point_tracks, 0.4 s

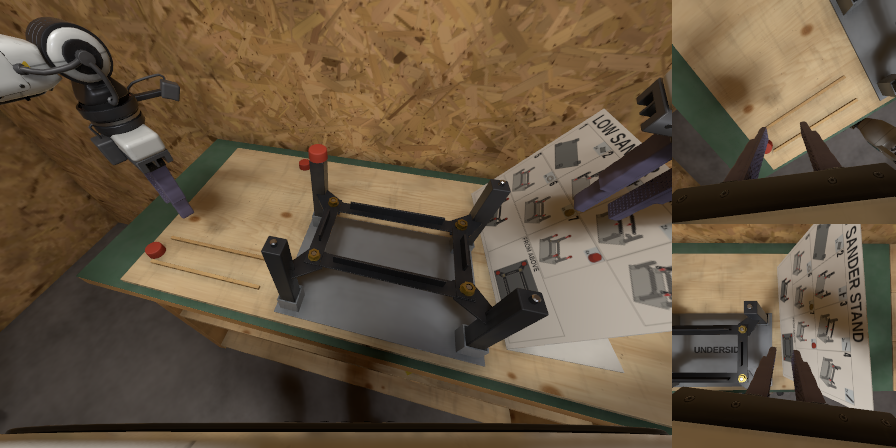R 340 -26 311, 7 45 89, 92 31 -23, 27. L -323 -43 495, 0 65 76, 77 49 -41, 56. Base. Head 0 50. Camera 505, 0 -64 -77
0: (732.4, 127.5, 0.204)
1: (581.0, 197.3, 0.316)
2: (624.4, 208.0, 0.306)
10: (139.8, 150.1, 0.404)
11: (185.4, 210.6, 0.480)
12: (166.8, 193.6, 0.511)
base: (0.000, 0.000, 0.000)
head: (0.001, 0.874)

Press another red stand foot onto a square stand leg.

0: (732.5, 127.0, 0.204)
1: (581.0, 197.0, 0.316)
2: (624.5, 207.7, 0.305)
10: (105.2, 184.9, 0.436)
11: (158.7, 232.2, 0.519)
12: (131.4, 223.0, 0.535)
